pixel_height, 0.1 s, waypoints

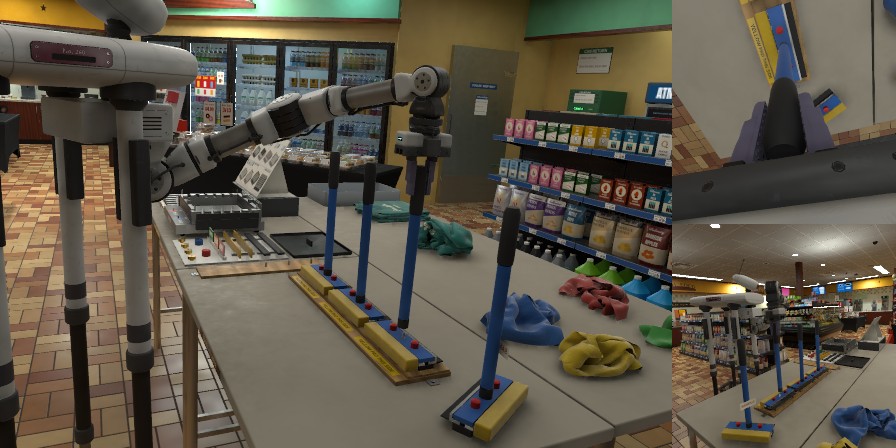R 190 189 1141, -1 100 2, 93 0 36, 29. Base. Camera 583, 2 24 97, 100 -6 0

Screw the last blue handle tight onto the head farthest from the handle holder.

R419193385500501500471 B500500500
